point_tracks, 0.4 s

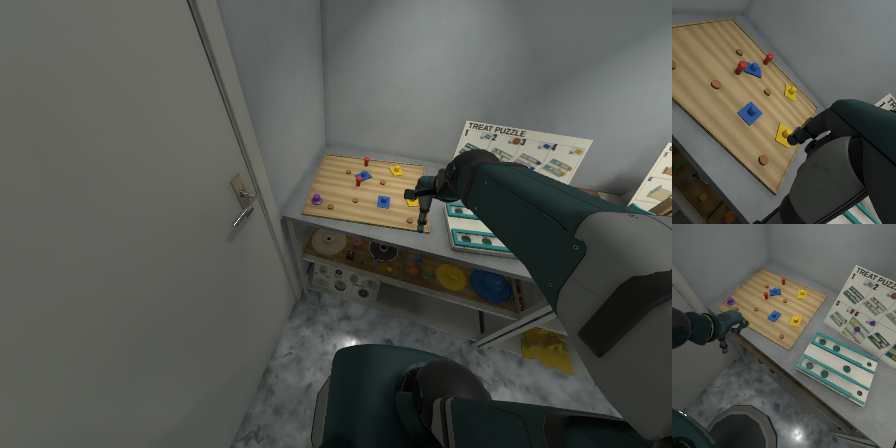R 217 -34 591, -1 65 76, 13 -76 64, 72, tips 15 -12 123, 16 105 124, 6 44 74. Base. Camera 678, 0 -65 -76
0: (432.8, 172.8, 0.499)
1: (419.2, 223.1, 0.561)
2: (415.4, 198.1, 0.620)
3: (0.015, -0.012, 0.123)
4: (0.016, 0.105, 0.124)
5: (0.006, 0.044, 0.074)
base: (0.000, 0.000, 0.000)

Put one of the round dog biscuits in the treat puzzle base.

0: (432.7, 172.8, 0.499)
1: (419.1, 223.1, 0.562)
2: (415.4, 198.0, 0.620)
4: (0.016, 0.106, 0.124)
base: (0.000, 0.000, 0.126)
